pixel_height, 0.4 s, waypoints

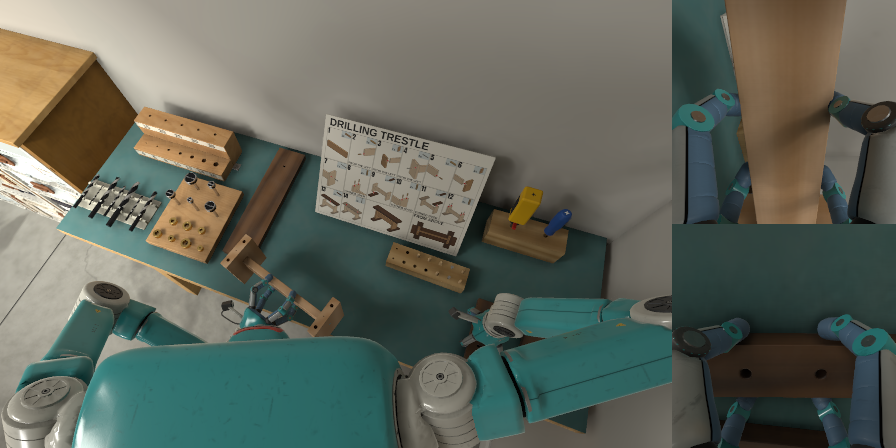R 293 1011 174, 0 100 -1, 91 0 41, 73, tips 0 -44 123, 44 0 123, 0 42 123, -42 0 123. L -187 901 265, 59 -1 81, -57 -71 41, 78, tips 0 48 122, 44 0 122, 0 -44 122, -49 0 122. Base. Camera 1025, -6 90 44, 100 7 0

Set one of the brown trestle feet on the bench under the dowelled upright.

R480334014501501500479t500532490i456500482m500457482r543500482 L282290124500500500486t500453480i441499463m501558462r562498465 B499500499
